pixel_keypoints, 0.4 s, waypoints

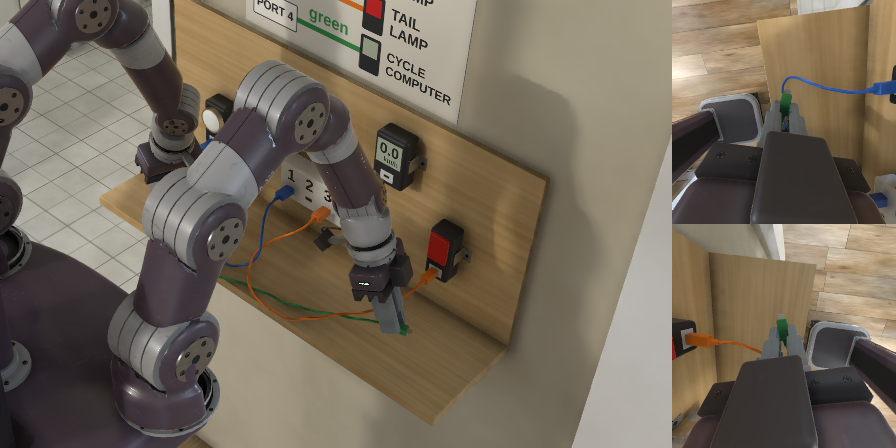R 83 143 1596, 23 82 53, -40 58 -71, 13. L -290 -57 1807, -23 52 82, 85 -30 43, 13. Base. Camera 1225, 6 -76 -65

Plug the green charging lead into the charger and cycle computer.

R533484482552567488553581493 L376417459383478461370477467
